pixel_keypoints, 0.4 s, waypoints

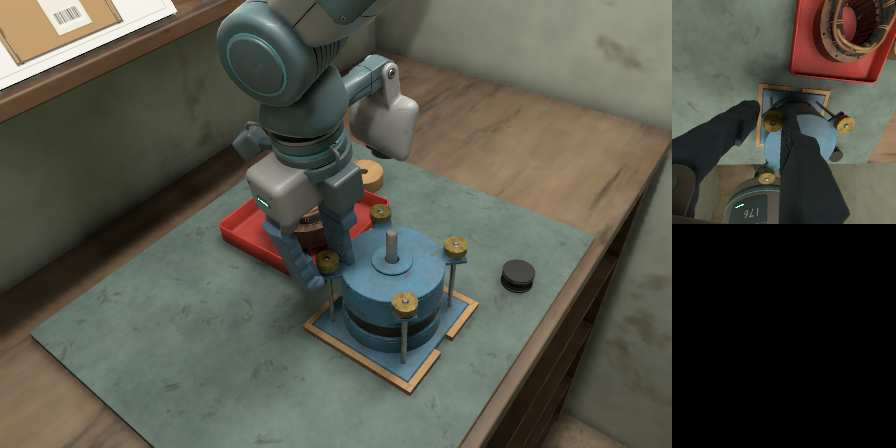R 1 31 601, 16 67 72, 72 -58 38, 31. Camera 545, -6 -74 -66

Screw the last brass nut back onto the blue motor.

R479416497483565498513518504
